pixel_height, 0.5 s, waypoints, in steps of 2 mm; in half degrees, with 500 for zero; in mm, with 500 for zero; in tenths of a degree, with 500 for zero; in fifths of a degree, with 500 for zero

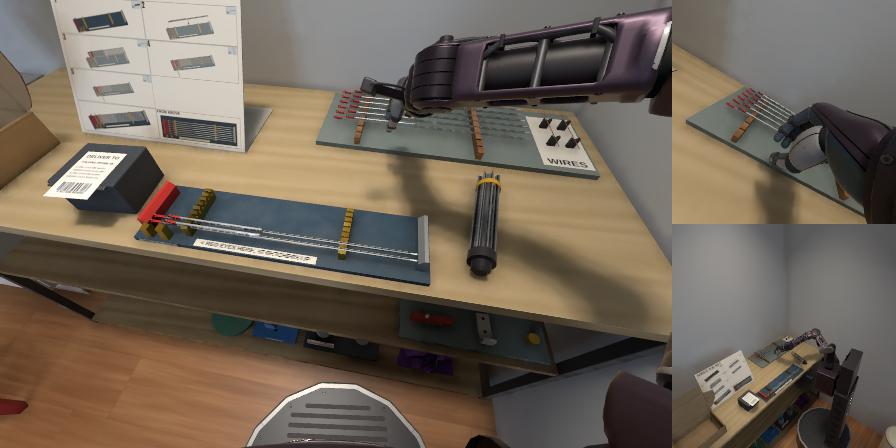R 105 294 476, -17 95 27, 24 -23 94, 14, tips 13 26 105, 20 53 106, 6 52 106, -8 34 55, -18 33 50. Base. Head 2 52. Camera 1148, 0 79 62, 100 0 0

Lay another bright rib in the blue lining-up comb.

R429110410469499480500t500499500i500501500m500501500r500500500l500500500 B500500500
